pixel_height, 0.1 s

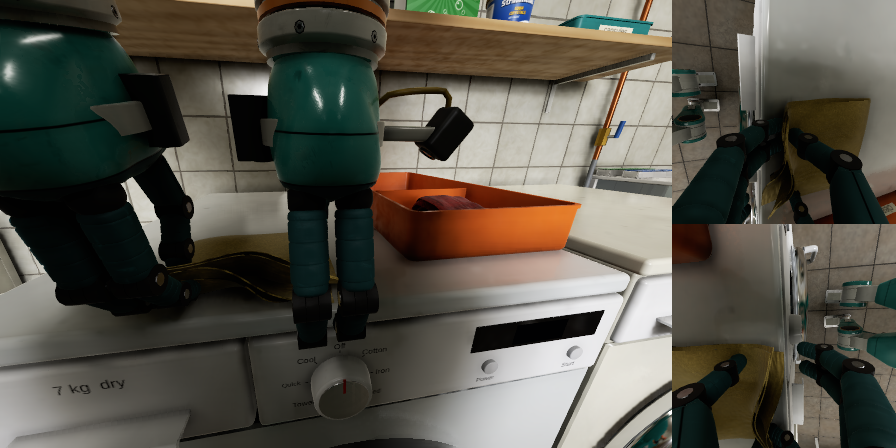R -9 105 147, -2 99 12, 16 12 -98, 56, tips 0 -50 145, 12 22 147, -12 24 147. L -126 93 150, -4 95 29, -17 -30 94, 1, tips 0 12 146, 12 -7 148, -12 -5 147. Base. Head -10 18. Camera 119, 0 31 95, 100 0 0

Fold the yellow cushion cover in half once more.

R323294013500500500510t500499500i500510500m500508500 L170279026500500500499t500470481i500526485m500524486 B500500500
